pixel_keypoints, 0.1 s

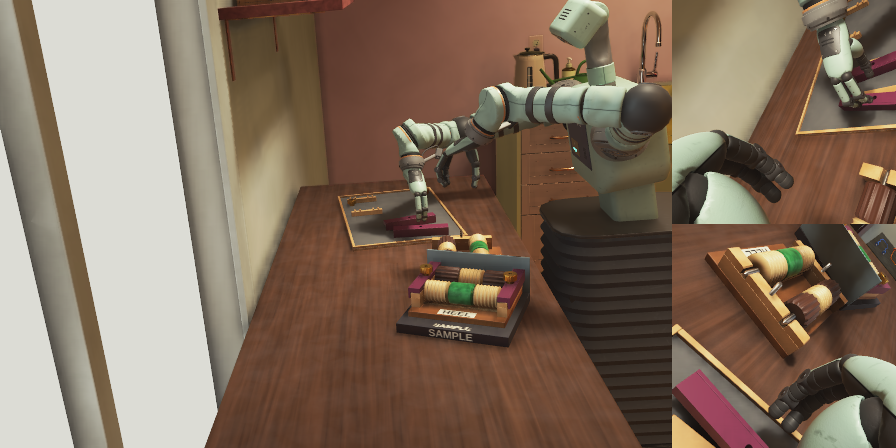R 217 -27 1825, 8 90 43, 0 43 -90, 35, tips 13 16 104, 20 63 105, 5 63 105. L 274 -93 1568, 8 95 31, 83 11 -54, 52, tips 13 -7 105, 18 -72 105, 3 -71 105. Base. Camera 625, -8 -95 -31

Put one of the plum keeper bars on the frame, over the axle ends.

R581429502582486504584502500t500501500i500499500m500499500 L621356500638438499606434501t500500500i500501500m500500500 B500500500
